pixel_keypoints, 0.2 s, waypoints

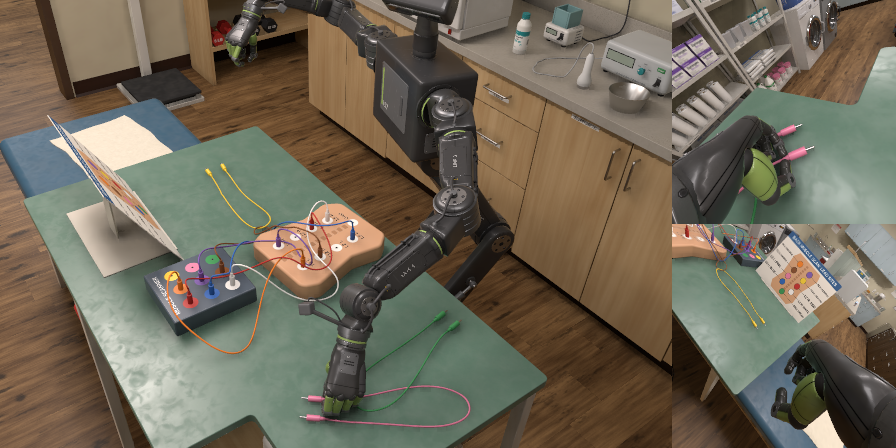R -278 -492 2025, 0 79 62, -56 51 -65, 11, tips 17 28 107, 17 66 108, 6 43 74, -10 40 66, -21 39 60. L -20 360 1304, -26 75 60, 2 -62 78, 0, tips 18 -34 105, 20 -51 107, 7 -44 74, -10 -40 66, -21 -39 59. Base. Camera 1989, 1 -78 -62

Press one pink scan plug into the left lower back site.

R407205500t500500500i500500500m500500500l500500500 L505712501489760503489776499t501486494i502509494m500500497r500500497l501500497 B500500500
